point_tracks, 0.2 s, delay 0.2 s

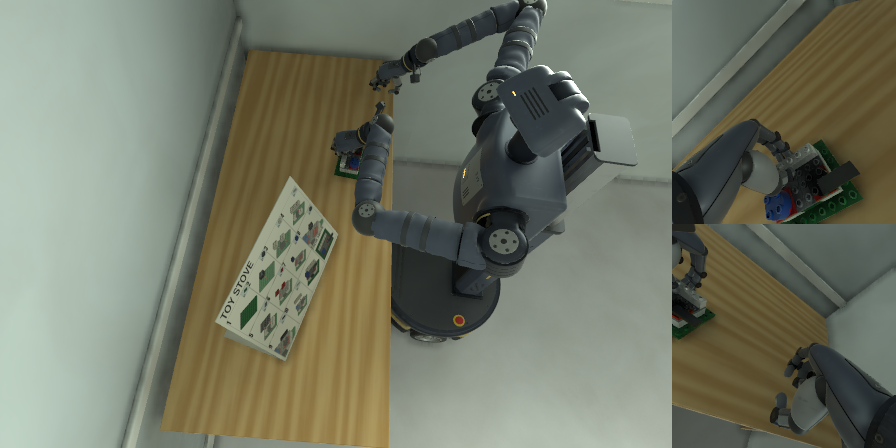R 173 -472 1437, -4 43 90, -98 -21 6, 14, tips 17 27 107, 18 67 108, 7 44 74, -9 40 66, -21 39 60. L 30 -245 1379, -4 43 90, 97 23 -6, 9, tips 14 -33 124, 23 -58 125, 7 -58 124, -10 -43 56, -22 -41 51. Base. Camera 1186, 4 -43 -90
0: (388.7, 65.3, 1.329)
1: (387.9, 92.5, 1.436)
2: (378.6, 90.7, 1.438)
3: (0.017, 0.027, 0.107)
4: (0.018, 0.067, 0.108)
5: (0.007, 0.044, 0.074)
6: (-0.009, 0.040, 0.066)
7: (-0.021, 0.039, 0.060)
10: (346.3, 129.7, 1.271)
11: (348.0, 152.8, 1.378)
12: (339.7, 151.0, 1.380)
13: (0.014, -0.033, 0.124)
14: (0.023, -0.058, 0.125)
15: (0.007, -0.058, 0.124)
16: (-0.010, -0.043, 0.056)
17: (-0.022, -0.041, 0.051)
base: (0.000, 0.000, 0.000)

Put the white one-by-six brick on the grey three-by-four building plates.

0: (388.0, 65.3, 1.331)
1: (387.4, 92.5, 1.438)
2: (378.0, 90.7, 1.440)
3: (0.017, 0.026, 0.107)
4: (0.019, 0.067, 0.108)
6: (-0.010, 0.040, 0.065)
10: (345.6, 131.5, 1.281)
11: (346.4, 154.4, 1.388)
12: (340.8, 153.2, 1.389)
13: (0.015, -0.041, 0.121)
14: (0.023, -0.054, 0.125)
15: (0.007, -0.054, 0.123)
16: (-0.010, -0.043, 0.055)
17: (-0.021, -0.041, 0.052)
